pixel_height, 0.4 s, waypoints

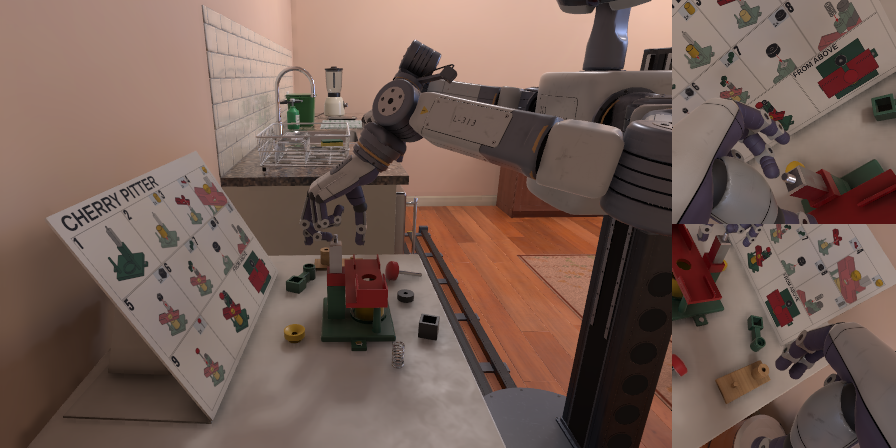R 104 169 910, 0 100 0, -82 0 -57, 62, tips 15 8 125, 24 85 126, 6 86 125, -10 40 66, -21 39 59. L -5 246 642, 2 100 0, 100 -2 0, 52, tips 15 -7 126, 21 -90 127, 4 -58 113, -10 -40 66, -21 -39 59. Camera 402, 0 33 94, 100 1 0

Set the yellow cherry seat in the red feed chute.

R385157233500500500499t500499500i500500500m500500500r500500499l499500500 L334237155500500500520t500519497i495484497m502515463r500500499l501500499
